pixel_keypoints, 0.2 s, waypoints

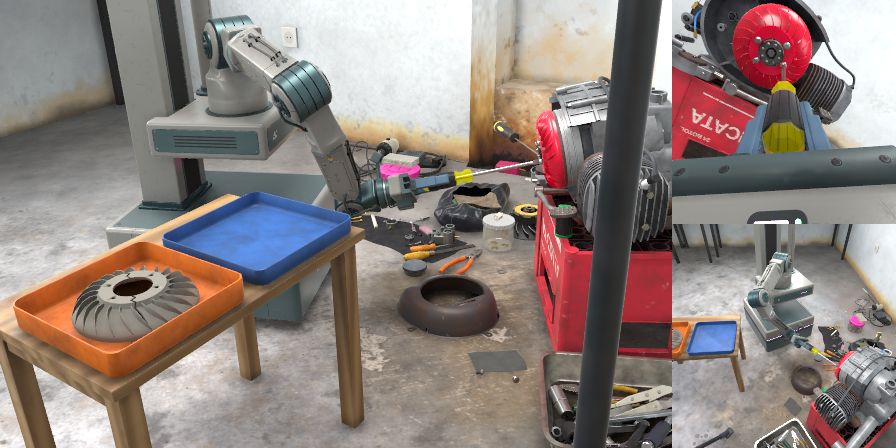R 246 -96 1619, 96 -18 -21, -24 -18 -96, 31. Base. Camera 952, -6 -91 -42

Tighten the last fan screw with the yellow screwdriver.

R556449503606427498607442508 B500500500
